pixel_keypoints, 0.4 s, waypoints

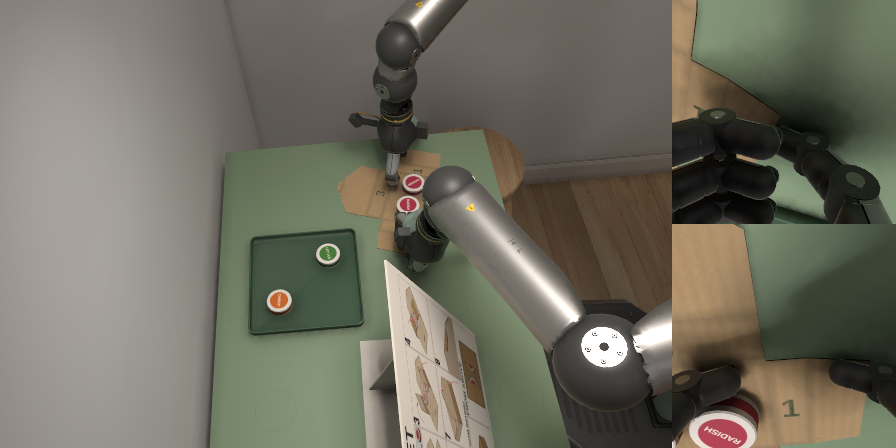R 130 -115 1225, 12 57 81, 28 -80 52, 52, tips 0 -35 131, 23 103 129, 0 34 133, -23 101 131. L 135 57 1091, -13 35 93, 7 94 -35, 0, tips 0 -1 144, 23 -11 108, 0 -11 108, -23 -11 108. Camera 955, -6 -56 -82

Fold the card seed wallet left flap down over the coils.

R560356504558438503567396505t500499502i500500500m500499501r500502498 L592505499574547499573532500t500502502i500500501m500500500r500500501
